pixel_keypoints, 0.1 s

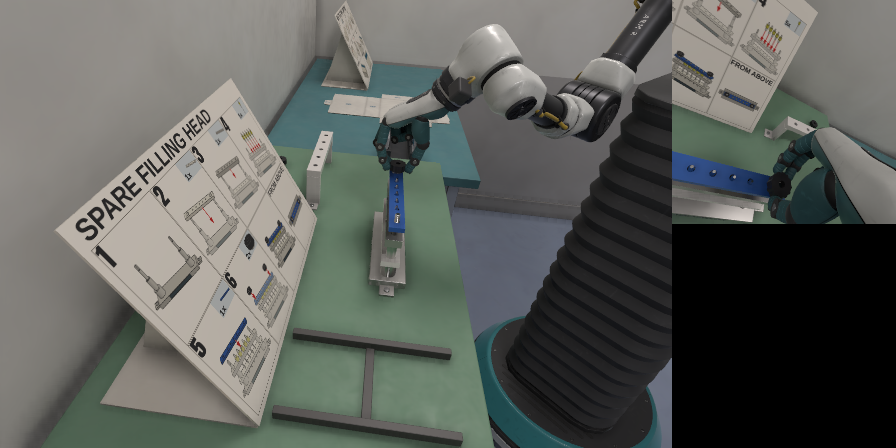R 112 -109 728, -7 81 58, -91 -29 30, 22, tips 14 27 124, 24 64 125, 6 64 125, -10 42 57, -22 41 51. Base. Camera 470, 6 -81 -59

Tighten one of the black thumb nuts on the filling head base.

R572311497566414496555405502t503514496i499494499m500493497r500500500l501500500 B500500500
